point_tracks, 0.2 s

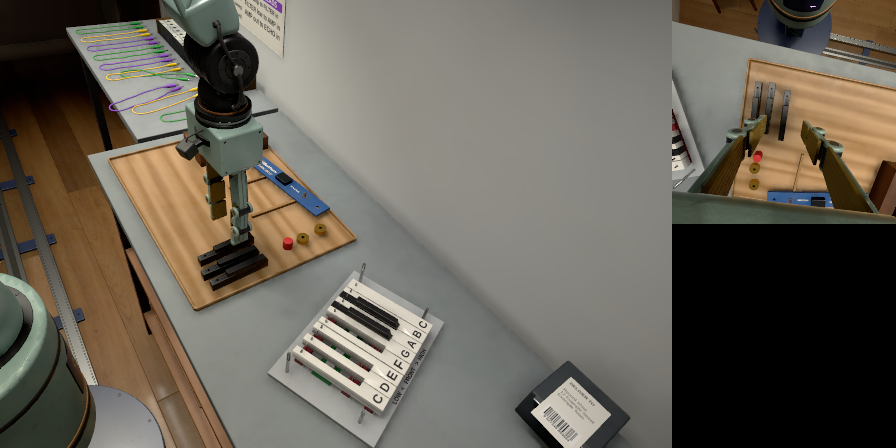R -214 -7 894, -13 71 69, -62 -60 50, 70. Base. Camera 732, 13 -72 -69
0: (225.4, 171.7, 0.812)
1: (239.2, 233.2, 0.872)
2: (216.4, 206.3, 0.917)
base: (0.000, 0.000, 0.000)

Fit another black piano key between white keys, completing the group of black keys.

0: (223.9, 178.4, 0.820)
1: (232.8, 232.7, 0.890)
2: (220.2, 217.8, 0.915)
